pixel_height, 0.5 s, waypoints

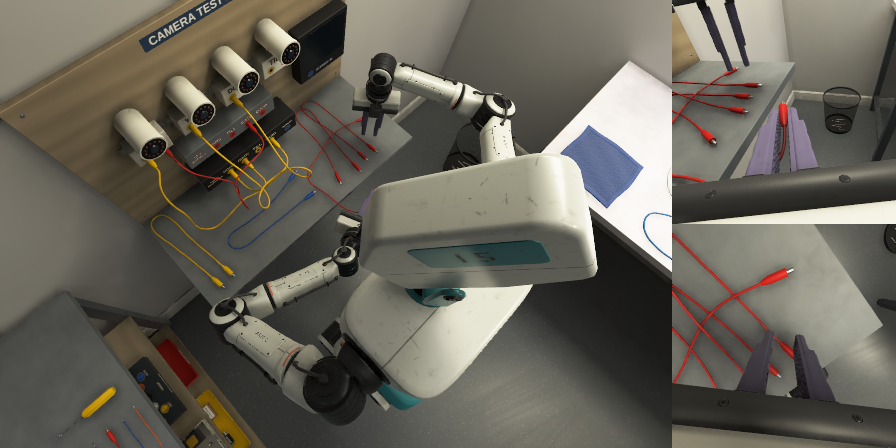R 147 984 676, 0 100 -1, 100 0 -9, 26. L 154 985 448, 36 36 86, 92 0 -39, 10. Base. Camera 1038, 4 94 34, 100 -4 0

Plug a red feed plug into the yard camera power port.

R370114060501572500500 L373195053500500500490 B500500500
